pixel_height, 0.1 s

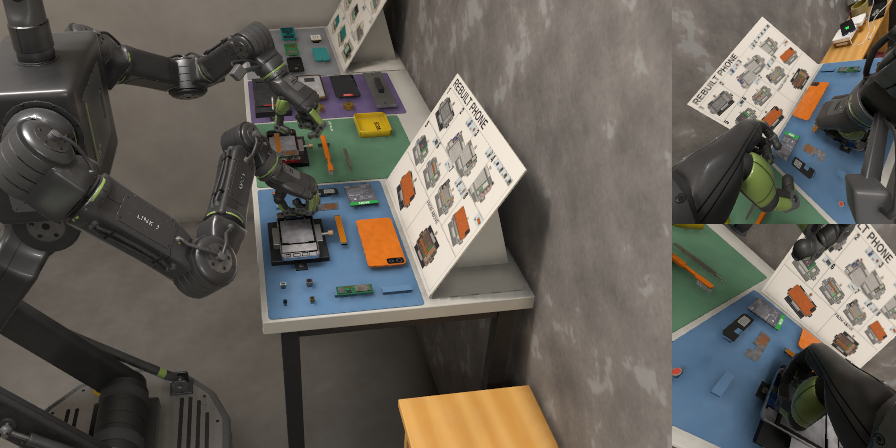R -84 845 1271, 1 100 0, 99 -1 14, 0, tips 18 40 107, 19 52 108, 6 43 74, -9 40 66, -21 39 59. L -84 715 1381, 1 100 0, -92 1 39, 25, tips 16 -19 106, 16 -75 107, 6 -44 74, -10 -40 66, -22 -39 60. Base. Camera 868, 0 56 83, 100 1 0

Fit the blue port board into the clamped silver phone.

R299216022500500500501t500503498i500497498m500500497r500500498l500500498 L298137153500500500499t500500500i500500500m500500499r500501499l500500500 B500500500
